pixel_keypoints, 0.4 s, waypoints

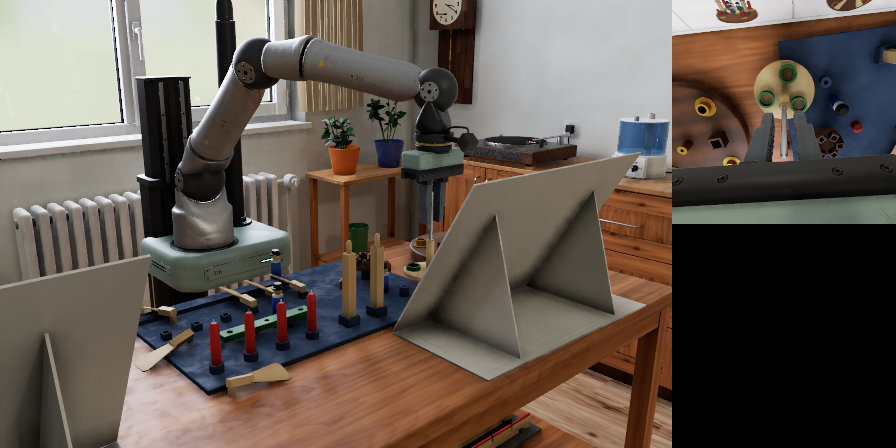R 173 -15 1138, 1 96 27, -80 17 -58, 20. Base. Camera 431, -1 -96 -26

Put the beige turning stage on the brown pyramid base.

R596389500597485495590487505 B500500500
